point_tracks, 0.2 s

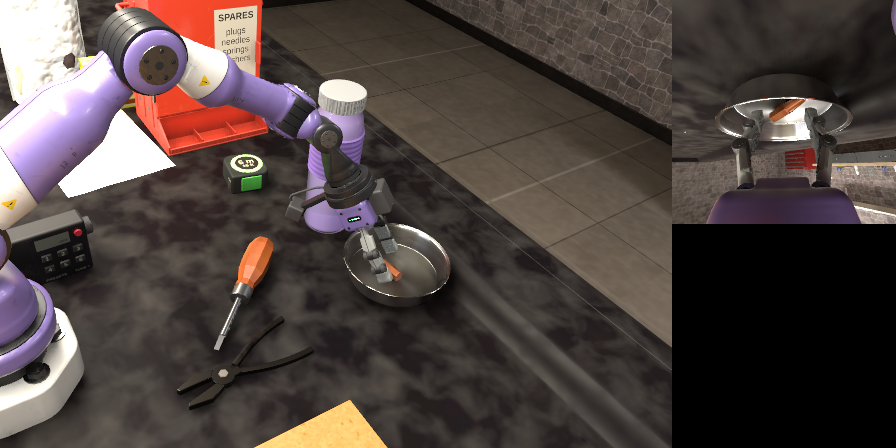R 71 49 808, 42 76 49, 20 -61 77, 50. Camera 575, 11 -77 -63
0: (351.1, 190.4, 0.749)
1: (382.1, 275.4, 0.781)
2: (389.0, 242.5, 0.835)

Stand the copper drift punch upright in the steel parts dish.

0: (350.6, 192.4, 0.751)
1: (382.8, 271.9, 0.791)
2: (387.6, 248.5, 0.829)
